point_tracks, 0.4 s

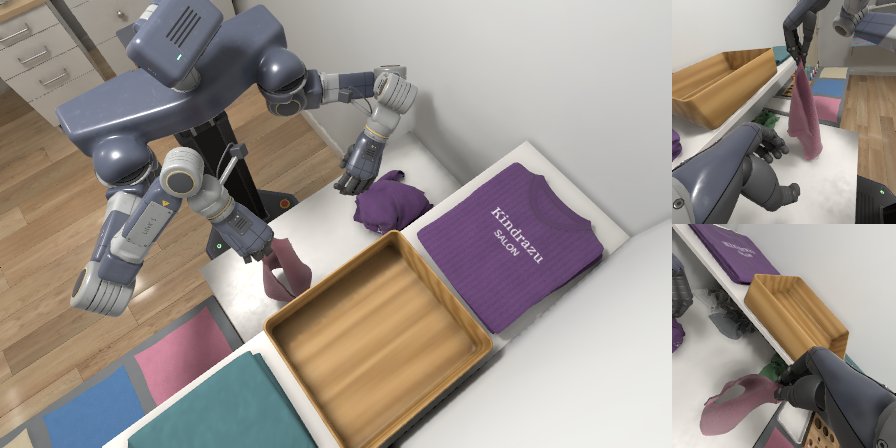R -157 40 861, 1 37 93, 81 54 -22, 0, tips 16 44 125, 22 56 127, 4 49 127, -12 47 122, -28 49 109. L 13 -119 1001, -41 27 87, 16 -92 36, 45, tips 15 -17 124, 21 -76 125, 4 -77 125, -13 -77 122, -28 -79 109. Base. Camera 1286, 0 -37 -93
0: (249.2, 220.4, 0.749)
1: (257.0, 239.5, 0.863)
2: (264.3, 244.7, 0.859)
3: (0.016, 0.044, 0.125)
4: (0.022, 0.056, 0.127)
5: (0.004, 0.049, 0.127)
6: (-0.012, 0.047, 0.122)
7: (-0.028, 0.049, 0.109)
10: (363.5, 153.8, 0.896)
11: (342.6, 162.8, 1.013)
12: (338.3, 186.0, 0.989)
13: (0.015, -0.017, 0.124)
14: (0.021, -0.076, 0.125)
15: (0.004, -0.077, 0.125)
16: (-0.013, -0.077, 0.122)
17: (-0.028, -0.079, 0.109)
base: (0.000, 0.000, 0.000)

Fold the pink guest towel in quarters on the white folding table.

0: (249.1, 220.5, 0.749)
1: (256.8, 239.5, 0.863)
2: (264.3, 244.8, 0.858)
3: (0.022, 0.092, 0.096)
4: (0.018, 0.023, 0.111)
5: (0.005, 0.034, 0.118)
14: (0.021, -0.077, 0.125)
